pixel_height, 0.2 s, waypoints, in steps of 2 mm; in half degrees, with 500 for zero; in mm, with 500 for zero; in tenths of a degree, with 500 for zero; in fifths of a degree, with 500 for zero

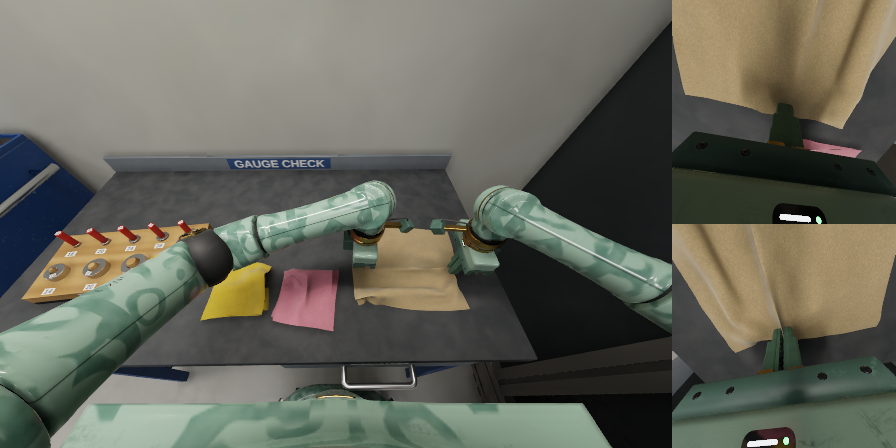R 287 496 252, -1 100 -1, 7 1 100, 2. L 61 496 268, 0 100 0, -7 0 -100, 0. Base. Head 0 52. Camera 1343, 0 79 62, 100 0 0

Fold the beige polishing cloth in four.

R453267425501500500499 L359261425500500499536 B500500500
